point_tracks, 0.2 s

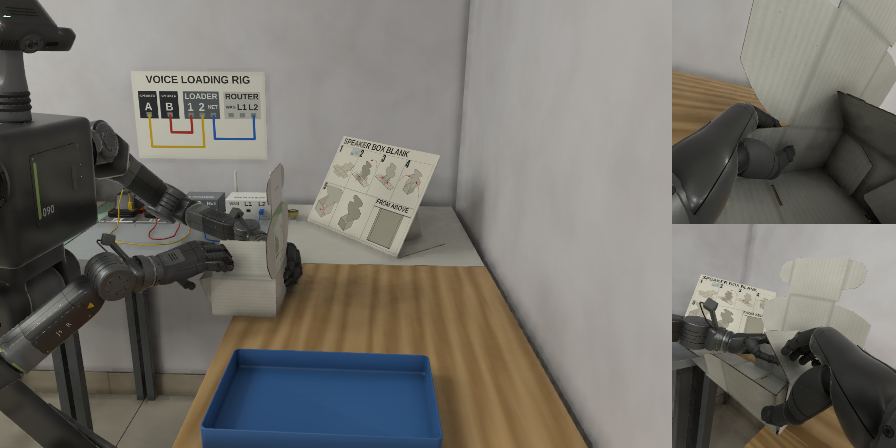R -271 99 1189, 33 43 84, 75 -65 4, 74, tips 15 2 124, 21 92 126, 4 92 125, -13 93 121, -27 93 108. L -125 122 1290, 5 67 -74, -94 28 19, 0, tips 20 -49 121, 22 -60 125, 5 -55 125, -13 -53 122, -27 -54 109. Base. Camera 555, 0 -95 -31
0: (173.6, 247.8, 1.087)
1: (188.8, 284.8, 1.187)
2: (223.1, 255.3, 1.190)
3: (0.015, 0.002, 0.124)
4: (0.021, 0.092, 0.126)
5: (0.004, 0.092, 0.125)
6: (-0.013, 0.093, 0.121)
7: (-0.027, 0.093, 0.108)
10: (281.4, 239.8, 1.379)
11: (276.4, 277.4, 1.292)
12: (284.5, 275.1, 1.288)
13: (0.020, -0.049, 0.121)
14: (0.022, -0.060, 0.125)
15: (0.005, -0.055, 0.125)
16: (-0.013, -0.053, 0.122)
17: (-0.027, -0.054, 0.109)
base: (0.000, 0.000, 0.000)

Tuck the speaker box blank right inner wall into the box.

0: (174.0, 248.0, 1.088)
1: (189.0, 285.0, 1.187)
2: (223.1, 255.7, 1.191)
4: (0.020, 0.090, 0.126)
5: (0.004, 0.091, 0.126)
6: (-0.013, 0.092, 0.121)
7: (-0.028, 0.093, 0.107)
10: (280.8, 243.0, 1.380)
11: (275.3, 281.1, 1.294)
12: (283.4, 278.9, 1.290)
13: (0.009, -0.062, 0.113)
14: (0.020, -0.043, 0.118)
15: (0.005, -0.042, 0.119)
